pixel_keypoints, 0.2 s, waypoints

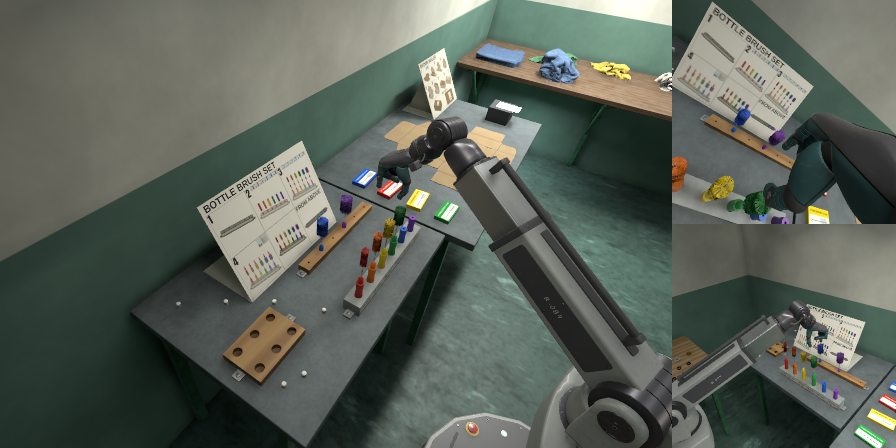R 143 -93 1016, -4 75 66, -74 -47 48, 30, tips 15 14 122, 15 82 123, 6 36 86, -9 31 78, -18 32 69. Base. Camera 874, 6 -75 -66

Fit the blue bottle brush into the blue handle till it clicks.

R523388510526452511512440510t500499500i500501500m500500501r500500499l500500501 B500500500
